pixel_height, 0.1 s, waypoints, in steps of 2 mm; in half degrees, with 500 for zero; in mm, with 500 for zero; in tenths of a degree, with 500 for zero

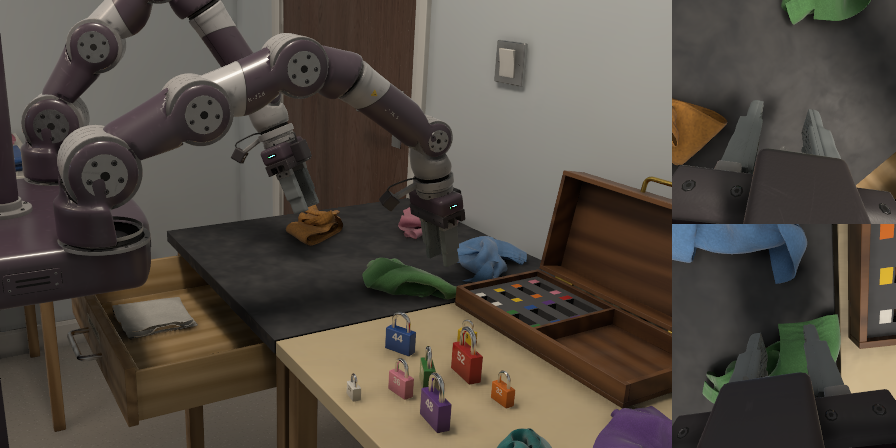R 200 478 1296, 18 98 11, 51 0 -86, 38. L -51 423 1415, 39 91 -16, -38 0 -92, 40. Base. Camera 1363, 1 31 95, 100 -2 0

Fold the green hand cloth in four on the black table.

R441265430499506501500 L304202470500499501500 B500500500
